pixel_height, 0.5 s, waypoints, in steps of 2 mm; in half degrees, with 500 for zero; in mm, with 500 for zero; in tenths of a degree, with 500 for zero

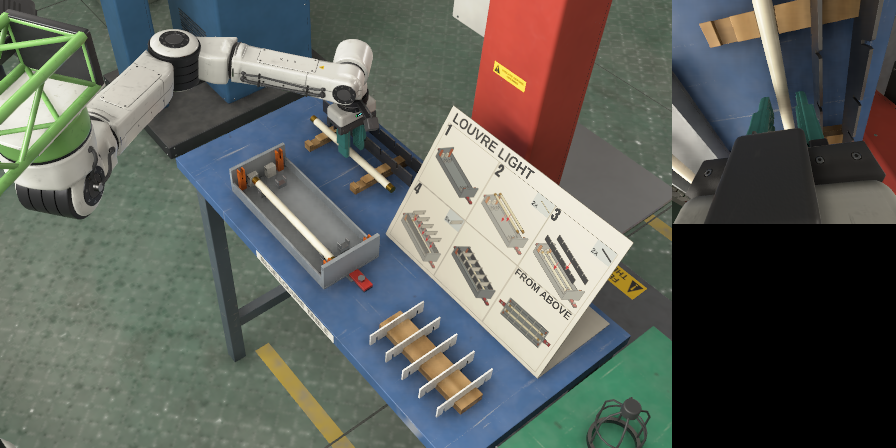R 27 1203 1295, 0 100 0, 80 0 60, 30. Base. Camera 2061, 0 75 66, 100 1 0

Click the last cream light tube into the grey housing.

R350150422501501500470 B500500500
